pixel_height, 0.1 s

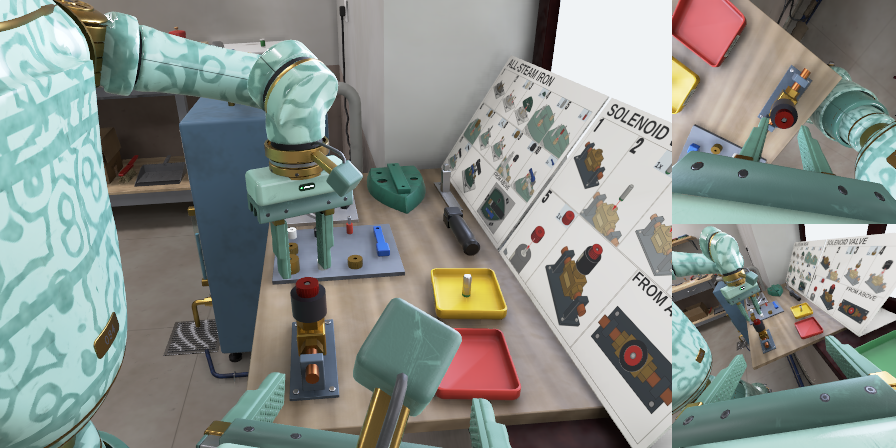R 10 229 218, 16 36 92, 98 4 -19, 110. L -54 318 540, -2 100 0, -91 -2 -41, 41. Camera 465, -2 45 90, 100 5 0

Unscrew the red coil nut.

R372409236 L306275128500500500495
